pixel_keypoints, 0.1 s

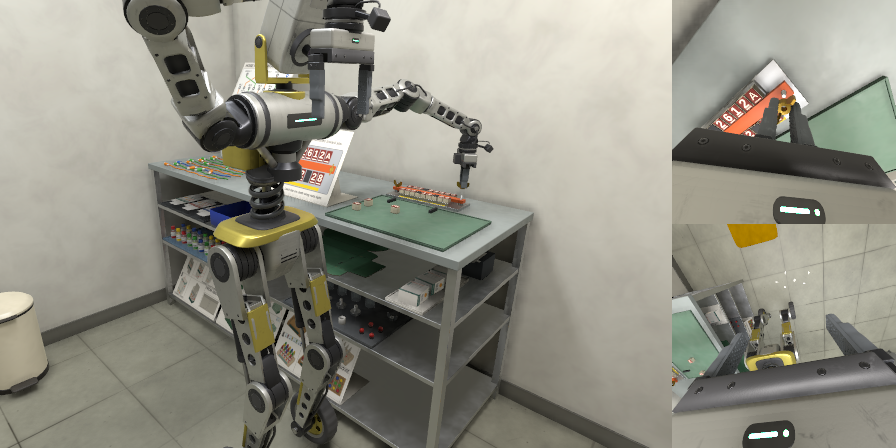R 10 -196 726, -2 94 34, -64 24 -73, 110. L 474 -149 1589, -2 94 34, -3 34 -94, 17. Base. Camera 1326, 2 -94 -34

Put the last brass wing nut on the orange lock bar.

L629392501626442504624439497 B500500500
